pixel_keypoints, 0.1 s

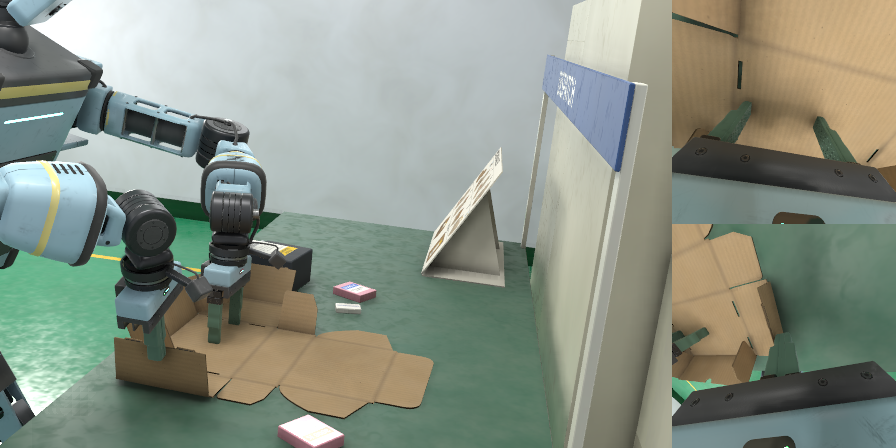R -256 180 1159, -2 87 49, -24 47 -85, 0. L -196 181 1436, -9 97 24, -23 21 -95, 87. Base. Camera 552, 9 -97 -24

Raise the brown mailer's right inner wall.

R328553533338652531332664531 L393568503376681501399648504
